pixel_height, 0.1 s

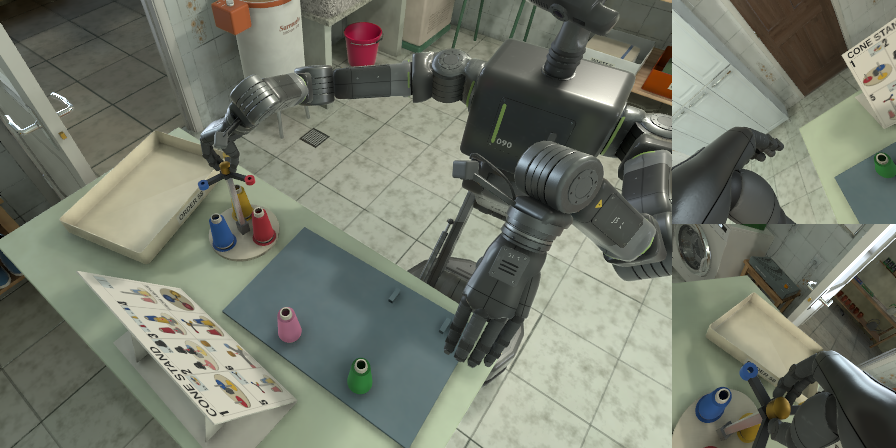R -261 692 728, 0 100 0, -92 0 40, 19, tips 14 29 124, 24 64 125, 6 63 125, -10 42 58, -22 40 53. L 182 561 283, 0 100 0, 56 0 83, 96, tips 15 12 123, 21 -106 124, 4 -106 125, -13 -107 122, -28 -104 102. Camera 941, -1 78 63, 100 1 0

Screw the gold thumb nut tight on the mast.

R225165248500490500502t500499500i500502500m500501500r500500500l500500500 L471315380500500500500
